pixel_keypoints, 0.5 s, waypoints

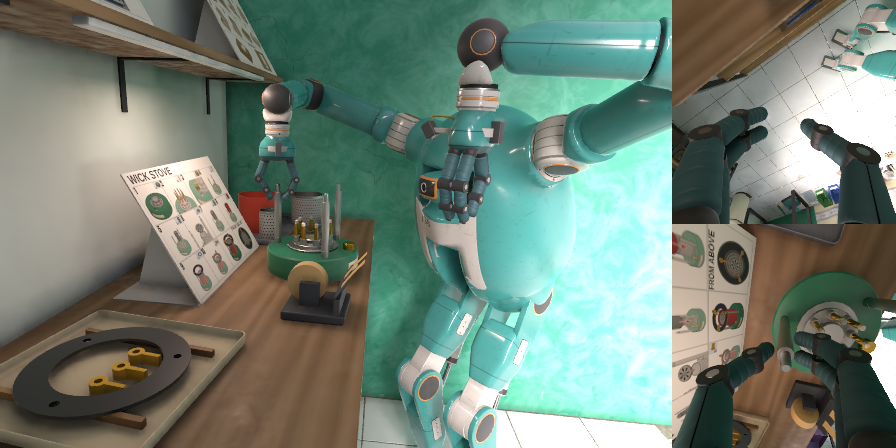R -150 -77 1098, -3 97 24, 98 -1 18, 20, tips 0 -19 145, 12 18 146, -12 18 146. L 198 -23 658, -4 97 23, 67 -15 73, 35, tips 0 27 145, 12 -25 146, -12 -25 147. Base. Camera 386, 4 -97 -24

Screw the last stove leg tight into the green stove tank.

R441383499437456490445453508t500501500i500500500m500500500 L636357500635473502618480497t500500500i500501500m500500500 B500500500
